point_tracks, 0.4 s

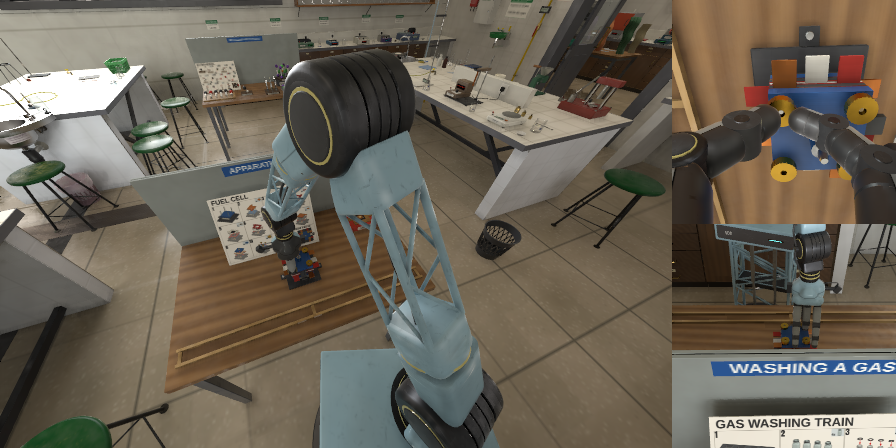R -172 158 875, 0 68 73, -27 -70 66, 5, tips 0 -15 173, 30 95 176, 0 14 176, -30 98 175. Camera 1644, 0 -69 -73
0: (286.3, 244.6, 0.788)
1: (291.5, 266.1, 0.867)
2: (290.6, 260.8, 0.884)
3: (0.000, -0.015, 0.173)
4: (0.030, 0.095, 0.176)
5: (0.000, 0.014, 0.176)
6: (-0.030, 0.098, 0.175)

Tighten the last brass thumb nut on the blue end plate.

0: (286.6, 245.8, 0.792)
1: (291.3, 270.2, 0.862)
2: (291.5, 259.0, 0.897)
3: (0.000, -0.029, 0.176)
4: (0.030, 0.125, 0.158)
5: (0.000, 0.027, 0.178)
6: (-0.030, 0.121, 0.160)
